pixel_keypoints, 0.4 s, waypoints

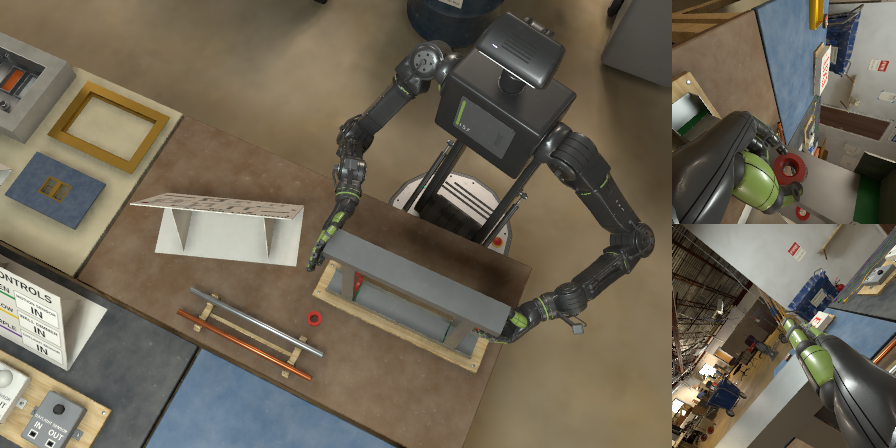R 39 68 1431, 47 82 -33, -88 44 -17, 30, tips 56 104 74, 27 144 97, 4 154 102, -17 145 97, -39 121 88. L 359 239 1473, -94 -20 -27, 30 -85 -43, 23, tips 15 -20 124, 15 -71 125, 6 -45 62, -10 -43 56, -22 -42 51. Base. Camera 1710, 0 -37 -93

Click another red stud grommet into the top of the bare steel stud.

R492480501524536500507548501t500500500i500499501r500500500l499501498 L688659496648641499643654494t501488498i501512497m500500500r500501500l501500500 B500501500
